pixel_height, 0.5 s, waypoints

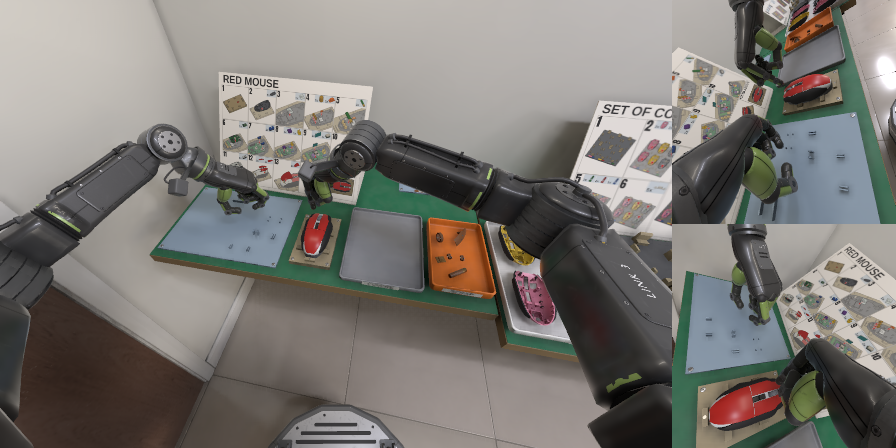R -50 437 452, -9 99 -8, -63 0 77, 0, tips 21 44 81, 17 49 125, 6 44 74, -10 40 66, -22 39 60. L -213 462 456, 0 100 1, -94 0 -33, 13, tips 17 -27 106, 17 -67 108, 7 -44 74, -10 -40 66, -22 -39 59. Base. Head 0 48. Camera 522, 0 74 67, 100 0 0

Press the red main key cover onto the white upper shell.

R325203098501497498500t500500500i500498500m500500500r500500500l500500500 L247210060500500500501t500500500i500500500m500500500r500500500l500500500 B500500500 E499500
